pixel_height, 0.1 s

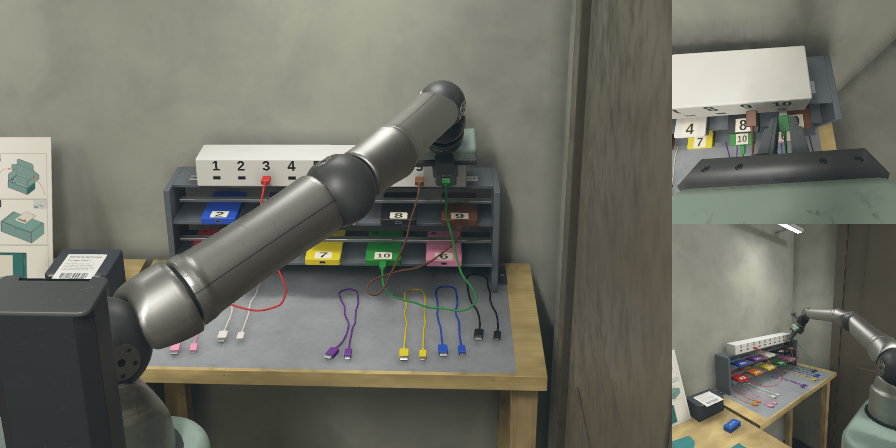R 174 741 1872, 9 81 58, 99 -4 -9, 15. Camera 978, -1 40 91, 100 3 0

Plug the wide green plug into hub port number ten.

R445177236500500500493
